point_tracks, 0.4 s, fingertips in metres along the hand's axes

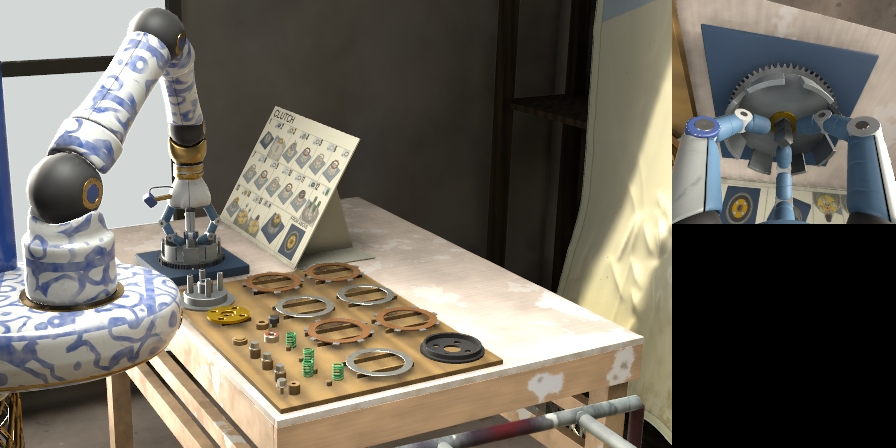R -298 46 2145, -1 95 30, -14 -30 94, 31, tips 0 -25 132, 20 11 133, -20 11 133. Base. Camera 708, 1 -96 -29
0: (188.0, 189.3, 2.109)
1: (190.1, 249.6, 2.121)
2: (189.8, 241.7, 2.169)
3 thumb: (0.000, -0.025, 0.132)
4 index: (0.020, 0.011, 0.133)
5 middle: (-0.020, 0.011, 0.133)
base: (0.000, 0.000, 0.000)

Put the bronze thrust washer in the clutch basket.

0: (188.0, 189.3, 2.109)
1: (190.1, 250.0, 2.118)
2: (189.8, 241.2, 2.172)
3 thumb: (0.000, -0.027, 0.132)
4 index: (0.023, 0.013, 0.133)
5 middle: (-0.023, 0.013, 0.133)
